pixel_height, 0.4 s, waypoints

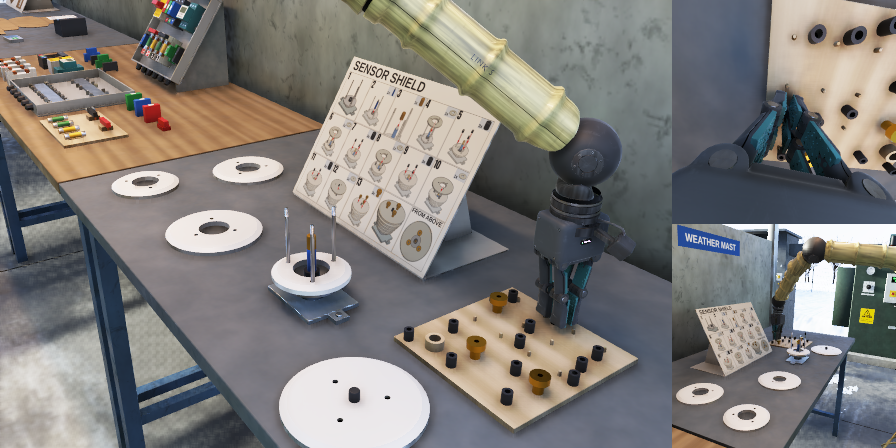R 312 522 815, -1 100 0, -91 0 -42, 7. Camera 555, 0 43 90, 100 0 0

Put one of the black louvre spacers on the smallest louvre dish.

R546279074499489500493
